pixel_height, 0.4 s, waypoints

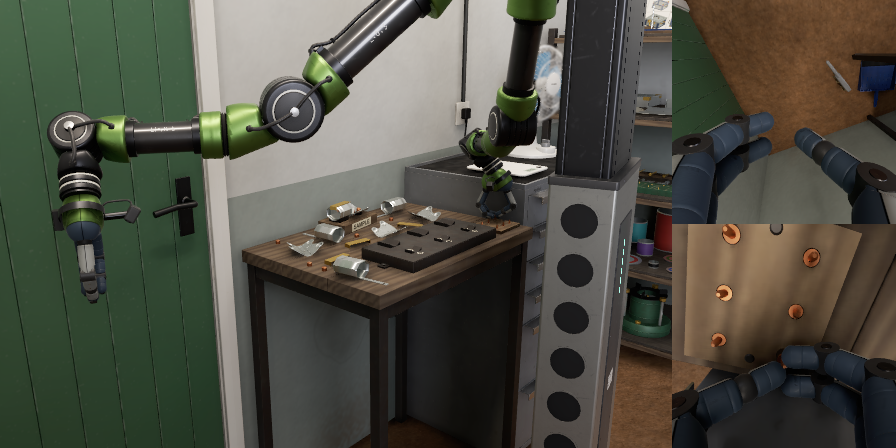R 473 542 1899, 0 100 0, -91 0 41, 0, tips 0 -7 129, 12 7 131, -12 4 130. L -392 374 952, 0 100 0, 30 0 -95, 17, tips 0 17 146, 12 -17 147, -12 -17 147. Base. Camera 558, -1 28 96, 100 2 0

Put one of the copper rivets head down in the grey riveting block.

R490208051500482501500t500501499i500497498m500500500 L092288184500500500501t500500500i500499500m500499500 B500500500
